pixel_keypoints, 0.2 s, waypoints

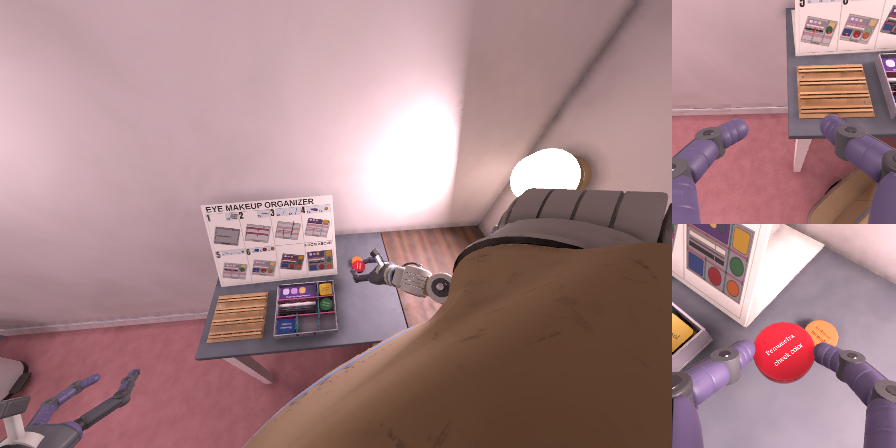R 83 148 773, -51 1 86, 74 -50 45, 41, tips 0 -29 146, 0 29 146. L -411 284 409, -8 -14 99, 99 -8 7, 52, tips 0 34 146, 0 -34 146. Base. Head -41 48. Camera 755, 0 -67 -74

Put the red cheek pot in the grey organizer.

R542592456512587462521574456t500508497i500486497 L192843500298726500253734499t500500500i500500500 B500500500
